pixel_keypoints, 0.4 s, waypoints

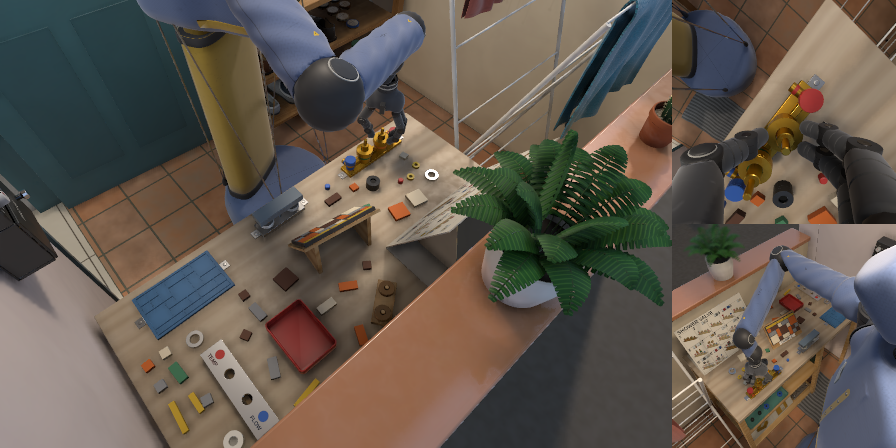R 142 -281 1305, 1 55 83, 97 20 -15, 39, tips 0 -32 177, 15 30 178, -15 29 178. Base. Camera 1009, 1 -55 -84

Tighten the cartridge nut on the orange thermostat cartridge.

R547317495537362493552363499t500505499i500500500m500499500 B500500501
